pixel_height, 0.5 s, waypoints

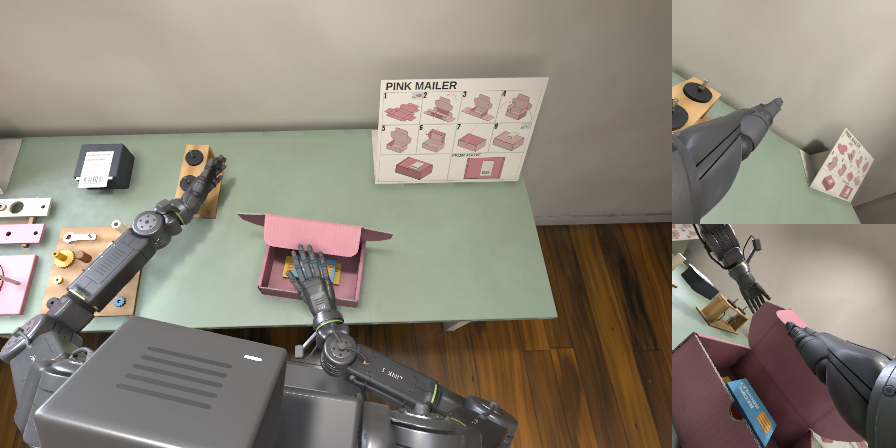R -61 909 243, -14 78 61, -31 -62 72, 25, tips 47 87 63, 23 120 82, 4 129 85, -15 122 82, -33 103 72. L -251 841 458, 98 8 16, 18 -16 -97, 25, tips 47 -87 63, 22 -120 82, 3 -129 85, -15 -122 82, -34 -105 70. Base. Camera 1042, 0 92 39, 100 0 0

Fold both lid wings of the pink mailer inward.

R316252223493497515499t500500500i500500500m499498501r500496505l500499500 L230184201t500500499i500500501m500500500r500500500l500500501 B500500500
